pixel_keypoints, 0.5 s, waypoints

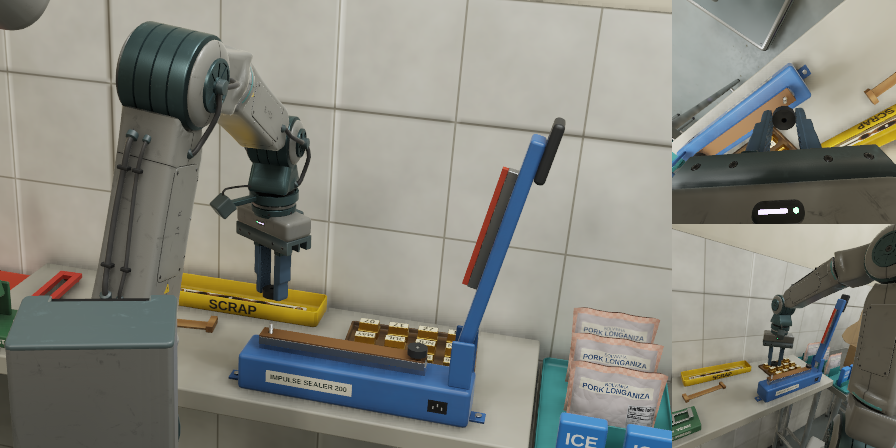R -93 93 1407, -4 93 36, -70 -28 66, 27. Base. Camera 1602, 5 -93 -36

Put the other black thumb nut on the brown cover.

R437492504440610510431603498 B500500500
